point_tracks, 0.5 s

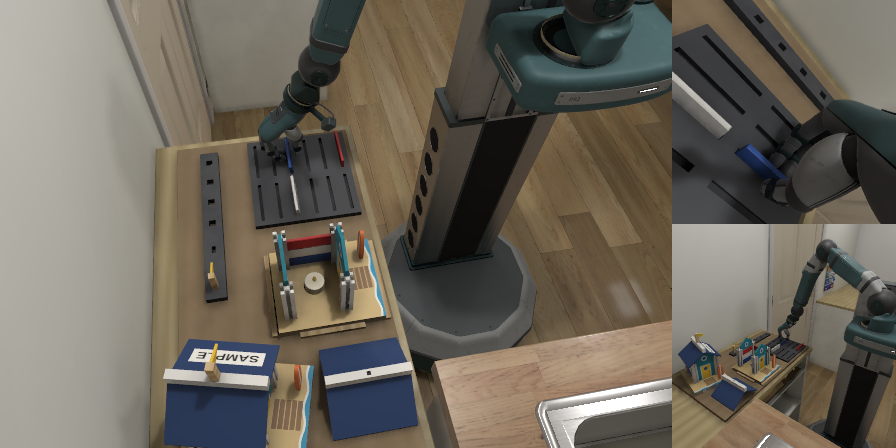R -103 -152 1106, 16 45 88, -97 23 7, 13, tips 16 33 124, 21 61 126, 4 60 125. Base. Camera 1741, 1 -56 -83
0: (271.3, 116.5, 1.001)
1: (294.0, 149.9, 1.105)
2: (279.2, 153.5, 1.107)
3: (0.016, 0.033, 0.124)
4: (0.021, 0.061, 0.126)
5: (0.004, 0.060, 0.125)
base: (0.000, 0.000, 0.000)

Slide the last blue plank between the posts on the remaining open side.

0: (271.2, 116.4, 1.001)
1: (291.0, 150.6, 1.105)
2: (282.0, 152.8, 1.107)
3: (0.015, 0.039, 0.124)
4: (0.021, 0.054, 0.125)
5: (0.004, 0.056, 0.124)
